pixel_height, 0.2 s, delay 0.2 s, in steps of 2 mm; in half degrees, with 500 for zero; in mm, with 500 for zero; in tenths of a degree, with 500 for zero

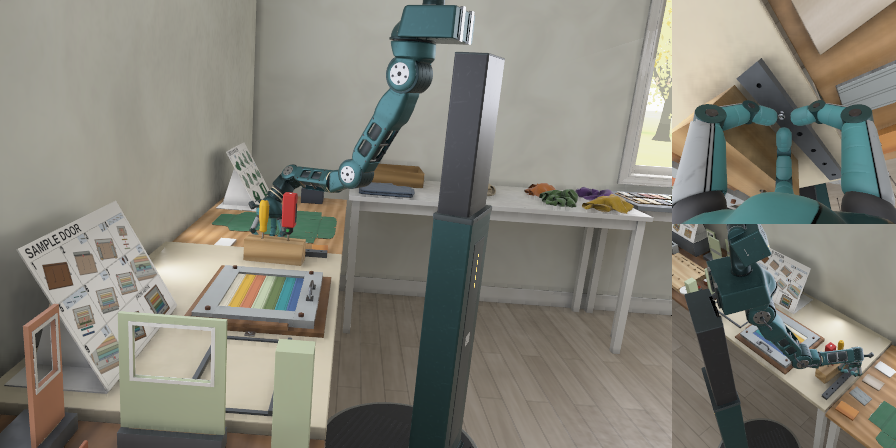R -192 548 1888, -1 100 -8, 92 4 39, 19, tips 0 -18 136, 15 9 136, -15 9 136. Base. Camera 1379, 2 24 97, 100 -7 0

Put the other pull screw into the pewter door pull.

R268247408500500500501t500500500i500500500m500500500 B500500500
